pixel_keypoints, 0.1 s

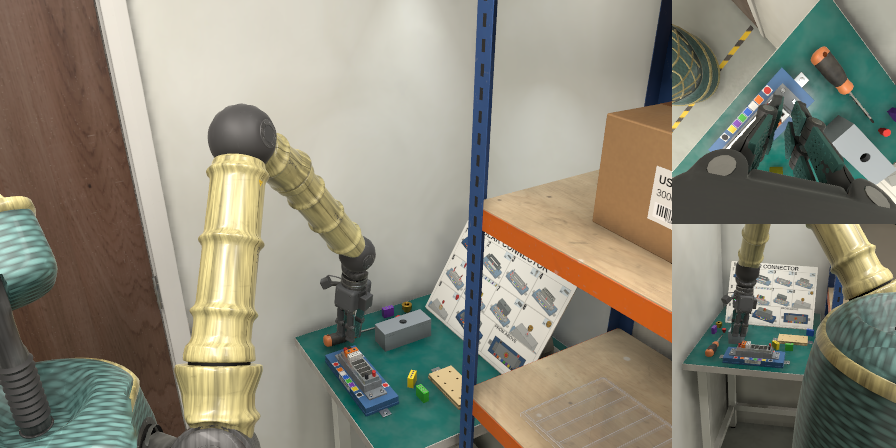R 33 268 1520, -7 86 50, 61 -36 71, 14. Camera 1009, -6 -90 -43

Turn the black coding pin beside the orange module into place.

R511602496505662500516655494
